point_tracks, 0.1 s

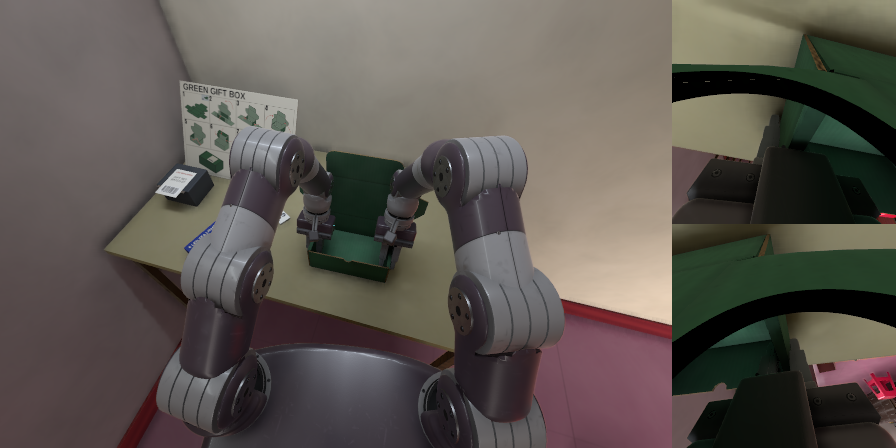R 137 101 743, -10 84 53, 97 20 -12, 18. L -61 77 807, -8 78 62, 97 19 -11, 16. Base. Head 6 53. Camera 711, 0 -61 -80
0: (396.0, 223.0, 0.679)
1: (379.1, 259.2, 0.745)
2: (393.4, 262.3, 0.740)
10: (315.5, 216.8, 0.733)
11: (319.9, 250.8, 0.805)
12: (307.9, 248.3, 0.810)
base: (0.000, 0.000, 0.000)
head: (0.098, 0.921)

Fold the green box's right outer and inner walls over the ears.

0: (394.6, 224.6, 0.686)
1: (382.2, 261.5, 0.750)
2: (389.6, 262.9, 0.747)
10: (317.7, 218.8, 0.737)
11: (320.4, 252.7, 0.809)
12: (309.7, 250.3, 0.812)
base: (0.000, 0.000, -0.001)
